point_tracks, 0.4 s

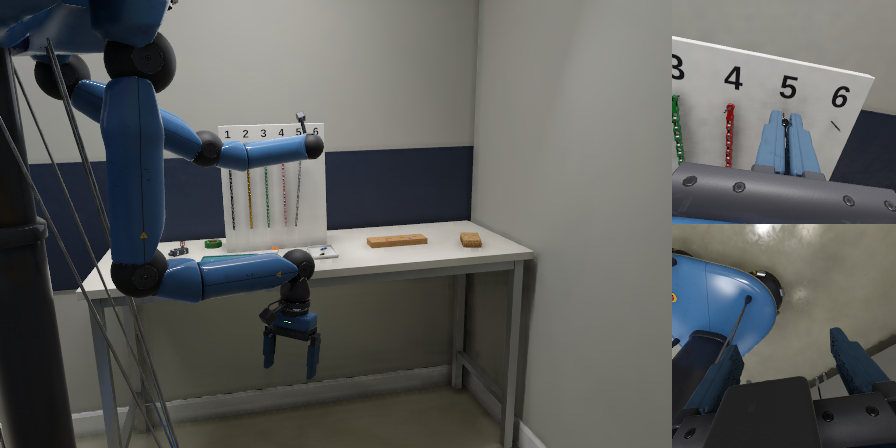R -101 311 1124, -8 99 12, 92 12 -38, 94. L -119 -279 1739, -21 -22 95, 98 -7 20, 8. Base. Camera 1283, -2 -97 -23
0: (292.7, 312.3, 1.109)
1: (266.2, 359.7, 1.145)
2: (312.3, 371.5, 1.102)
10: (305.2, 143.0, 1.625)
11: (303.7, 140.5, 1.742)
12: (295.7, 140.8, 1.736)
base: (0.000, 0.000, 0.000)

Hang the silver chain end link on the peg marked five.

0: (292.7, 312.3, 1.109)
1: (266.1, 359.7, 1.145)
2: (312.3, 371.5, 1.102)
10: (304.9, 143.2, 1.632)
11: (302.4, 140.7, 1.749)
12: (296.6, 140.9, 1.745)
